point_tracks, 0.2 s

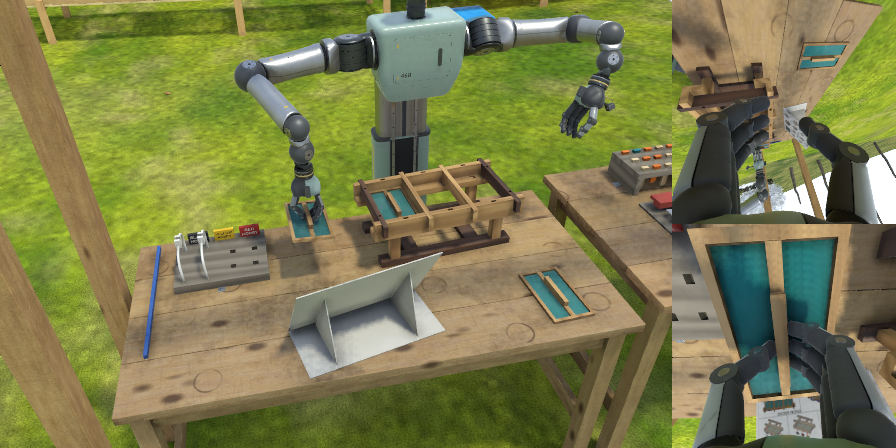R -89 -31 1859, 6 81 58, 98 -17 13, 8, tips 0 -15 144, 23 11 146, 0 10 147, -23 10 146. L 755 -291 1810, -38 91 18, 24 29 -93, 34, tips 0 27 145, 23 -25 146, 0 -25 147, -23 -25 147. Base. Camera 1251, -6 -81 -59
0: (304.2, 182.0, 1.789)
1: (303.5, 214.2, 1.858)
2: (311.8, 212.8, 1.861)
3: (0.000, -0.015, 0.144)
4: (0.023, 0.011, 0.146)
5: (0.000, 0.010, 0.147)
6: (-0.023, 0.010, 0.146)
10: (591.7, 94.8, 1.787)
11: (579.5, 132.0, 1.785)
12: (568.8, 129.6, 1.835)
13: (0.000, 0.027, 0.145)
14: (0.023, -0.025, 0.146)
15: (0.000, -0.025, 0.147)
16: (-0.023, -0.025, 0.147)
base: (0.000, 0.000, 0.000)

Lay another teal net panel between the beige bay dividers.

0: (320.7, 171.1, 1.780)
1: (320.6, 203.5, 1.850)
2: (326.7, 202.4, 1.853)
3: (0.000, 0.012, 0.128)
4: (0.023, -0.005, 0.139)
5: (0.000, -0.007, 0.139)
6: (-0.023, -0.006, 0.139)
10: (591.8, 94.8, 1.787)
11: (579.6, 132.1, 1.785)
12: (568.8, 129.6, 1.835)
